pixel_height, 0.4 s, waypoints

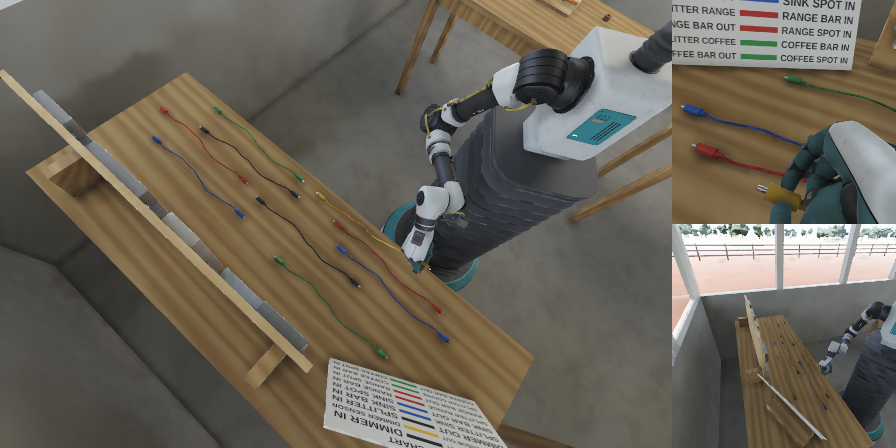R 378 939 258, 39 87 -31, -62 0 -78, 2, tips 18 34 106, 19 58 108, 6 44 64, -10 42 56, -22 41 51. Base. Camera 1009, 10 92 38, 99 -11 0

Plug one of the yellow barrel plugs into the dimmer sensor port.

R431271153491517496498t500502499i501496498m500500500r499501500l500501500
